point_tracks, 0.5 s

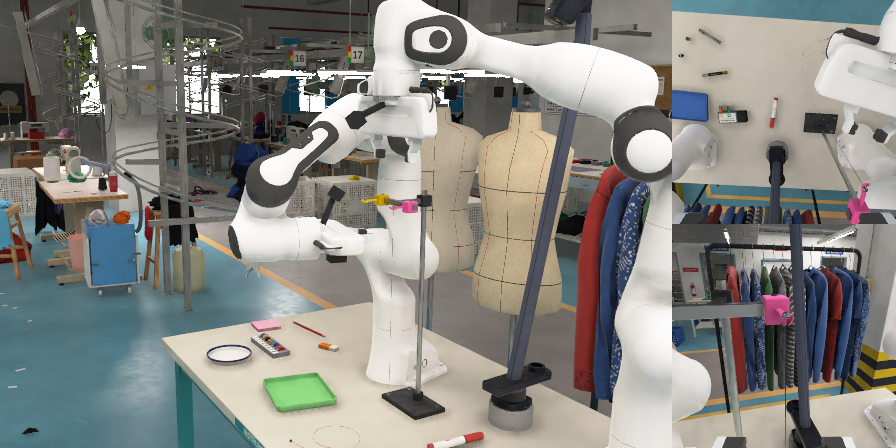R 62 25 1494, 95 -4 29, 30 19 -94, 40. L 112 -134 1338, -1 98 19, -56 -16 81, 80. Camera 754, 1 -98 -19
0: (309.7, 237.3, 1.459)
1: (359.4, 231.9, 1.522)
2: (368.8, 237.5, 1.466)
10: (395.3, 89.0, 1.315)
11: (377.9, 150.8, 1.379)
12: (410.7, 155.1, 1.298)

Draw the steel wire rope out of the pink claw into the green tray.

0: (317.8, 238.8, 1.463)
1: (367.1, 233.0, 1.526)
2: (376.7, 238.8, 1.470)
10: (395.3, 88.9, 1.315)
11: (377.9, 150.8, 1.379)
12: (410.7, 155.1, 1.298)
